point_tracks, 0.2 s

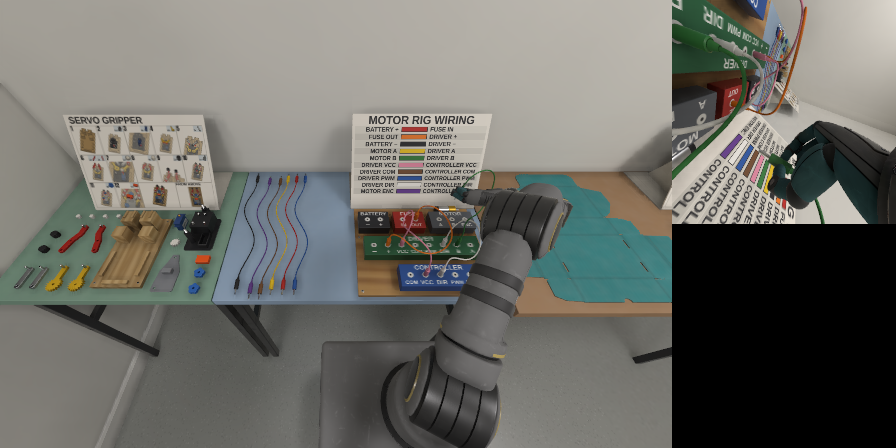R 343 -96 760, -21 -43 88, -97 -1 -24, 0, tips 15 30 90, 15 47 92, 5 38 53. Base. Head 0 52. Camera 703, 0 -62 -79
0: (487.7, 204.5, 0.655)
1: (460.6, 188.9, 0.763)
2: (454.3, 188.7, 0.758)
3: (0.015, 0.030, 0.090)
4: (0.015, 0.047, 0.092)
5: (0.005, 0.038, 0.053)
base: (0.000, 0.000, 0.000)
head: (-0.001, 0.907)

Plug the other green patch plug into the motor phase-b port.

0: (487.2, 216.3, 0.689)
1: (461.1, 199.1, 0.796)
2: (455.2, 199.1, 0.791)
3: (0.018, 0.048, 0.079)
4: (0.019, 0.031, 0.080)
